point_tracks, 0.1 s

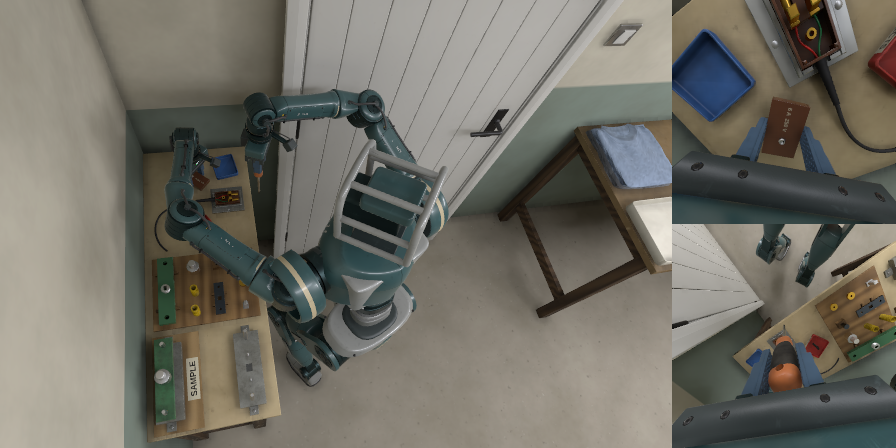R -206 -165 1192, -15 46 87, -18 86 -48, 33. L -463 -151 1449, -14 46 88, -49 74 -46, 45. Base. Camera 1307, 15 -45 -88
0: (258.6, 133.6, 1.087)
1: (261.3, 154.4, 1.205)
2: (256.2, 169.8, 1.179)
10: (189.1, 155.5, 1.344)
11: (188.0, 184.0, 1.434)
12: (200.7, 170.3, 1.465)
base: (0.000, 0.000, 0.000)

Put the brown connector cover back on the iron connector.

0: (258.8, 133.6, 1.087)
1: (259.9, 159.1, 1.196)
2: (257.9, 164.9, 1.187)
10: (190.3, 150.1, 1.311)
11: (190.3, 179.0, 1.403)
12: (200.9, 166.2, 1.430)
